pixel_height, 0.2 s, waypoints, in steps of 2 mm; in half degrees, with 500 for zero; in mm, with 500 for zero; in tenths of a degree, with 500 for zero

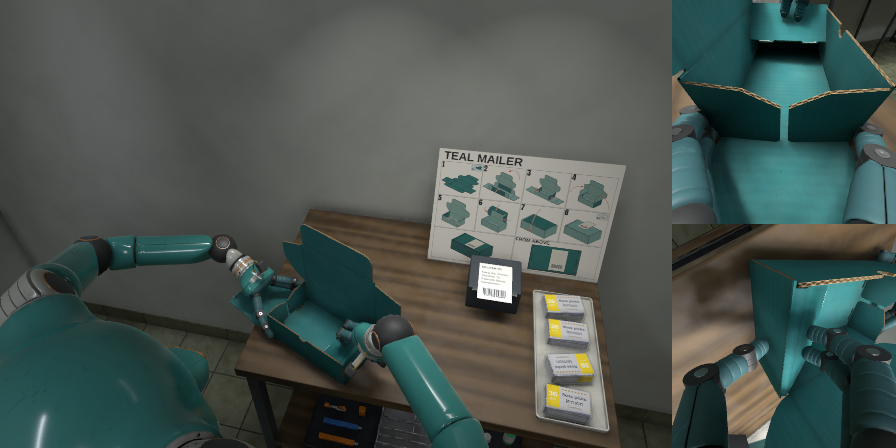R -2 929 668, -26 82 50, -74 -50 44, 35, tips 0 -24 144, 12 30 146, -12 26 146. L -163 970 804, 72 42 -56, -62 3 -78, 126, tips 0 75 145, 12 -74 146, -12 -73 146. Base. Camera 1791, -4 65 76, 100 6 0

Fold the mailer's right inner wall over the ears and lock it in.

R357346428488505485498t500500500i500495500m500499500 L290311410500500500491t500478507i500517506m500519506 B500500500
